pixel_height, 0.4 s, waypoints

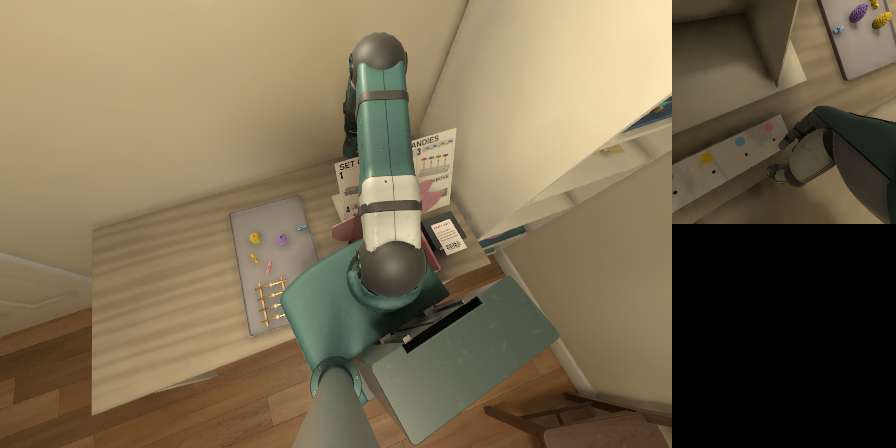R 93 841 685, 44 77 46, -59 63 -50, 16, tips 15 25 124, 16 68 125, 6 44 74. Base. Head -30 66. Camera 944, 0 91 41, 100 0 0

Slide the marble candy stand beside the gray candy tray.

R359153084500499500499t500500500i500500500m500500500 B500500500
